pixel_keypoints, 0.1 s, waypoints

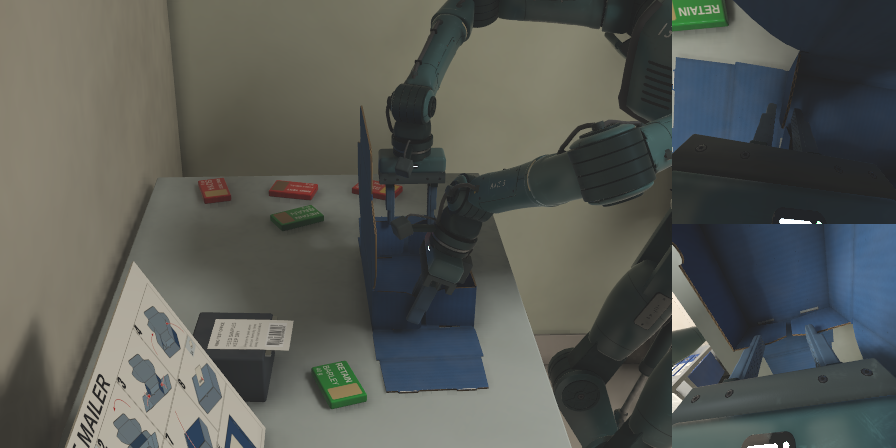R 130 -14 1712, 2 88 48, -100 2 0, 57. L 122 133 1521, -37 82 43, 2 -46 89, 22. Base. Camera 850, -1 -89 -45

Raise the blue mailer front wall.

R576400503597493503550493503 L614502487579587487581609487 B501500500
